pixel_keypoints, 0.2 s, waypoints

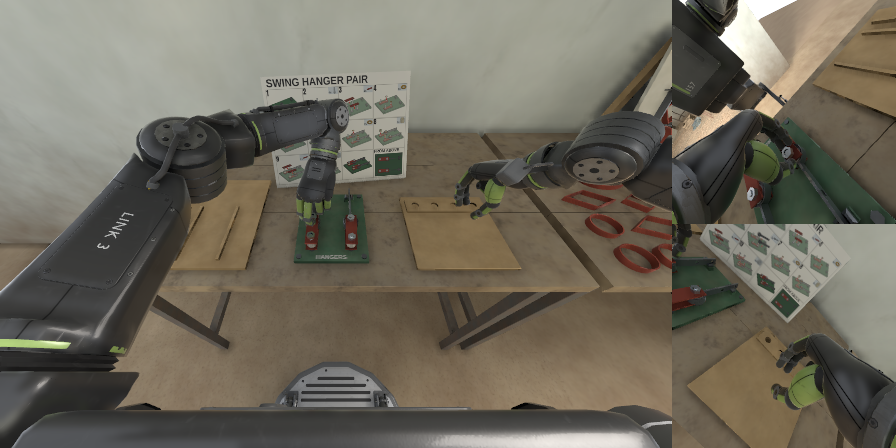R 286 -36 479, 1 65 76, -25 -74 63, 24, tips 15 27 124, 24 66 125, 6 66 125, -10 40 66, -21 39 59. L -59 -26 555, -1 68 74, 29 -70 65, 21, tips 15 -29 124, 24 -64 125, 6 -66 126, -10 -41 59, -22 -41 52. Base. Head 0 50. Camera 463, 0 -64 -77

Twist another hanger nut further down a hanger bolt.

R662400500637482504626464496t500500500i500500500m501500500r500500500l500500499 L471422499478473504472493496t500501501i500499500m500500499r500499502l501502506 B500500500
